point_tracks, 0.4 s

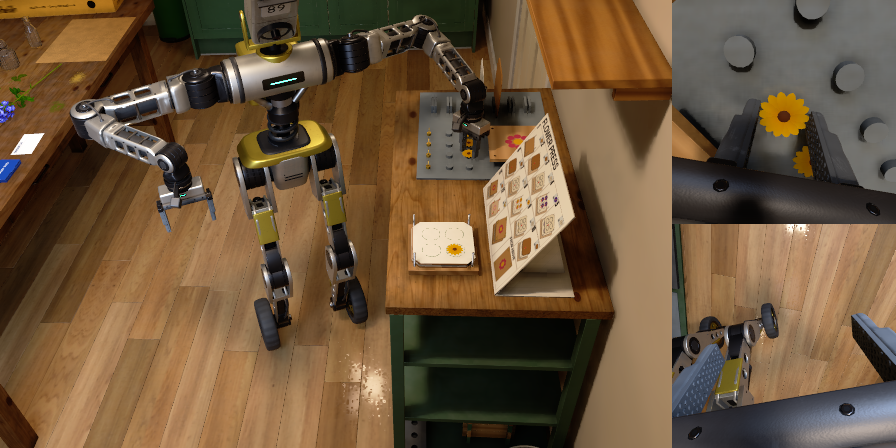R -388 -8 1750, 8 74 67, -95 26 -18, 110. L 415 -229 2042, 8 74 66, -61 -49 62, 40. Base. Camera 1253, -8 -74 -67
0: (179.2, 184.8, 1.670)
1: (213.6, 213.5, 1.762)
2: (165.5, 226.3, 1.738)
10: (470.4, 116.7, 1.963)
11: (460.9, 145.5, 2.061)
12: (475.3, 153.6, 2.024)
base: (0.000, 0.000, 0.000)

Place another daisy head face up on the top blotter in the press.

10: (470.7, 106.7, 1.918)
11: (461.2, 136.6, 2.016)
12: (475.6, 144.7, 1.980)
